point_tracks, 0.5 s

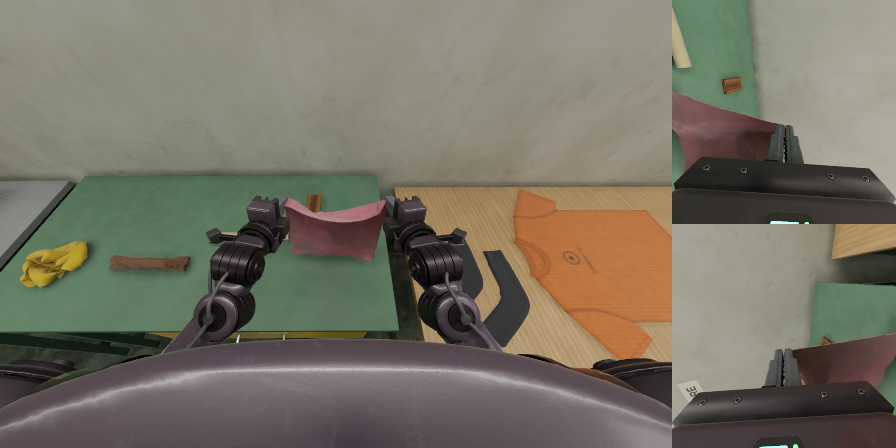R 130 -53 539, -17 -58 80, 6 80 60, 2. L -128 -53 539, 16 -58 80, 6 -80 -59, 2. Base. Head 0 56. Camera 1643, 0 -56 -83
0: (410.8, 231.7, 0.444)
1: (389.5, 197.2, 0.533)
2: (388.8, 205.0, 0.546)
10: (260.4, 231.5, 0.443)
11: (281.3, 197.2, 0.533)
12: (282.1, 205.0, 0.546)
base: (0.000, 0.000, 0.000)
head: (-0.002, 0.978)

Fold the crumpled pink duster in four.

0: (410.8, 231.7, 0.444)
1: (389.5, 197.5, 0.533)
2: (388.8, 204.7, 0.545)
10: (260.4, 231.5, 0.443)
11: (281.3, 197.3, 0.533)
12: (282.1, 204.9, 0.545)
